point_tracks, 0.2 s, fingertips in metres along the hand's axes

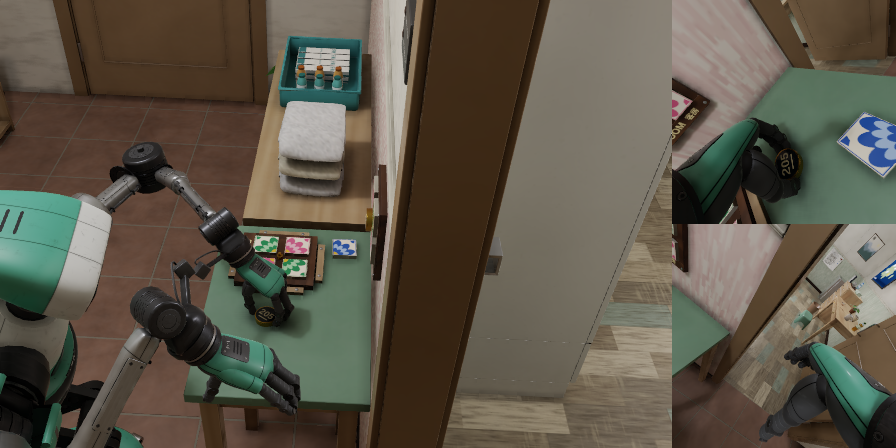R -124 245 1018, -4 76 65, 100 -1 7, 96, tips 15 -12 123, 21 106 124, 4 106 125, -13 107 122, -28 104 102. L -147 191 1491, -2 76 65, -92 -27 29, 44, tips 15 -16 125, 24 -74 126, 6 -75 126, -10 -40 66, -22 -39 59. Base. Camera 1138, 3 -76 -65
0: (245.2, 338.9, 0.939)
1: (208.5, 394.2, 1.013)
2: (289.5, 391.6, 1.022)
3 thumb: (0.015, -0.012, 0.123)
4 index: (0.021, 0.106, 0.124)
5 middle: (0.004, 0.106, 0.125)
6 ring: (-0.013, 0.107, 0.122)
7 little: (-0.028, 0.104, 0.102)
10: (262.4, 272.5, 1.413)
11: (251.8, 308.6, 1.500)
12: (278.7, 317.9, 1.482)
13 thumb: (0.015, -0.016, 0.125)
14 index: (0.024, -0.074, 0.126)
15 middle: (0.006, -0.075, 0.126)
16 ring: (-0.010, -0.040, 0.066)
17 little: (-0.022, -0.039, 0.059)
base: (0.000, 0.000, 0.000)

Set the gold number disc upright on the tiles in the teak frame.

10: (262.6, 272.3, 1.413)
11: (255.6, 309.8, 1.498)
12: (275.3, 316.6, 1.484)
13 thumb: (0.016, -0.028, 0.123)
14 index: (0.023, -0.070, 0.125)
15 middle: (0.006, -0.070, 0.124)
16 ring: (-0.010, -0.040, 0.063)
17 little: (-0.021, -0.039, 0.057)
